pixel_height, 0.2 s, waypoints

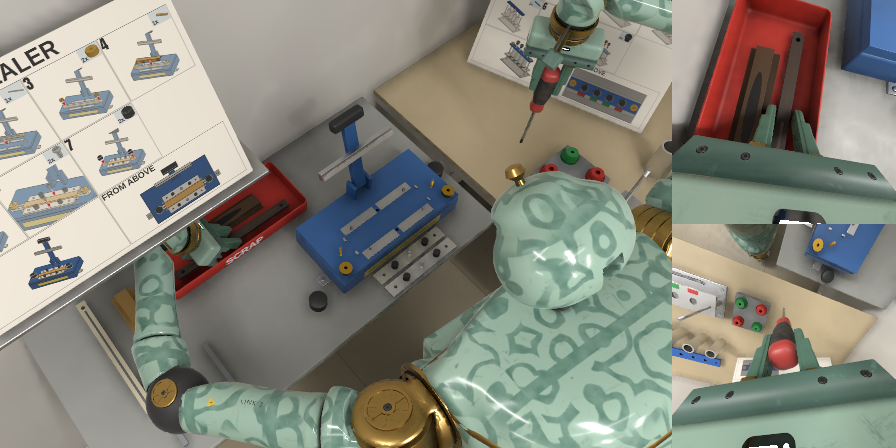R 366 810 731, 0 100 0, -95 0 30, 29. L -202 1075 572, 47 79 40, 64 1 -77, 24. Base. Camera 1096, 1 87 49, 100 -1 0

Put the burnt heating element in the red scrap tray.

R545083285500500500472 L225237027500499499499 B500500500
